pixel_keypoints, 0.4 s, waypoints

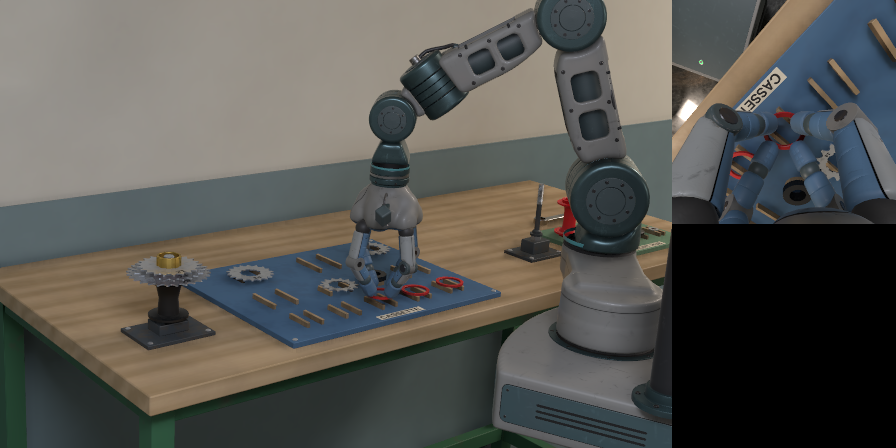R 71 90 1726, -6 96 28, -62 -26 74, 24, tips 0 -21 158, 22 0 158, 0 22 158, -21 0 158. Base. Camera 605, 5 -96 -28

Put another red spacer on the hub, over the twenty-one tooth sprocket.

R466404452469527456456518450t500508496i489500495m500488494r512500495 B500500500
